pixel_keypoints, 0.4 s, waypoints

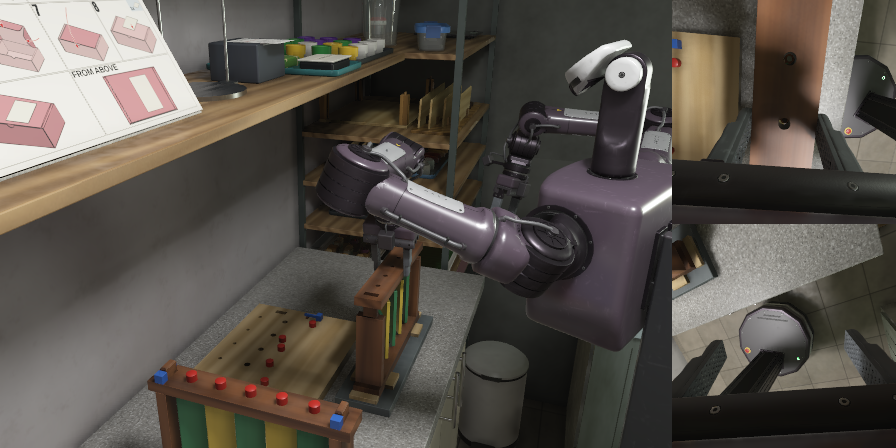R 439 -9 1636, -24 95 19, 59 -1 81, 110. L 123 96 1351, 7 84 53, 93 13 -33, 56. Base. Camera 828, 0 -93 -37

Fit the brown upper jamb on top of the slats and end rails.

R676429501653494500670493501 L553501501569571503540564501 B500500500
